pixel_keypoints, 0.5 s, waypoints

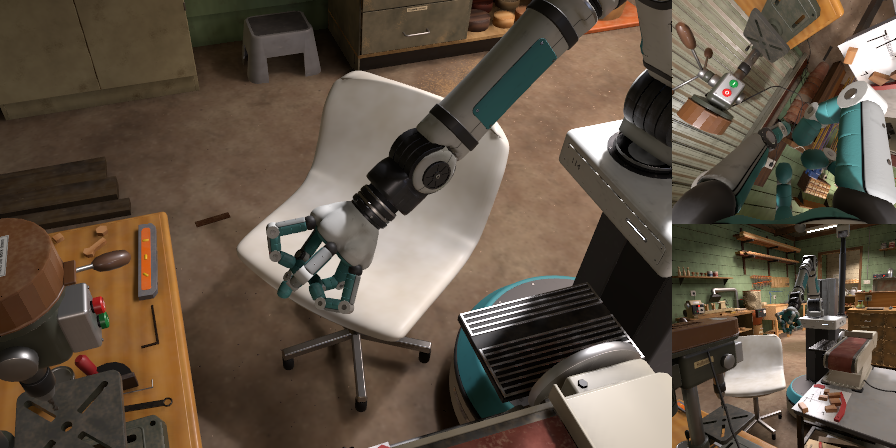R -67 90 852, -71 69 13, 32 49 -81, 20, tips 0 0 146, 26 -9 108, 16 22 108, -16 22 108, -26 -8 108. Camera 1616, 0 -71 -70

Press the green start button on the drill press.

R417574580338601546340628557t500500500i500500500m500500500r500500500l500500500
